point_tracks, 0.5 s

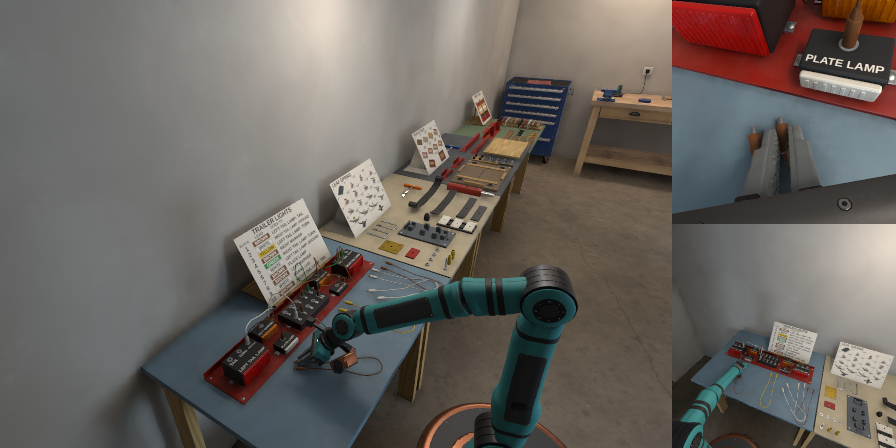R -113 447 1288, -69 61 39, 5 -49 87, 10. Base. Camera 1859, -1 -87 -49
0: (325.2, 340.8, 1.241)
1: (300.0, 362.7, 1.275)
2: (301.2, 355.3, 1.301)
base: (0.000, 0.000, 0.000)

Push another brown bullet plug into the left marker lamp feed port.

0: (325.4, 322.8, 1.190)
1: (301.1, 343.6, 1.239)
2: (300.5, 337.8, 1.252)
